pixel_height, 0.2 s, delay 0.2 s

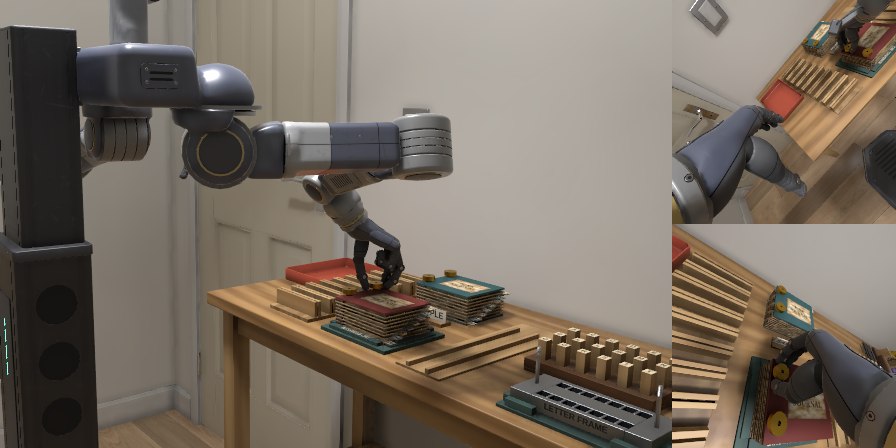R 86 368 1412, 1 100 0, 93 0 36, 25, tips 15 26 124, 24 66 126, 6 67 125, -10 43 56, -22 42 51. L -266 184 1587, -10 99 -7, -92 -12 -37, 96, tips 15 12 123, 21 -106 124, 4 -106 125, -13 -107 122, -28 -104 102. Base. Camera 443, 0 18 98, 100 -2 0

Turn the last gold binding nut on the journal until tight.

R375282074499413501503t500500500i500503500m500501500r500499504l500499504 L210175259500500500500 B500500500
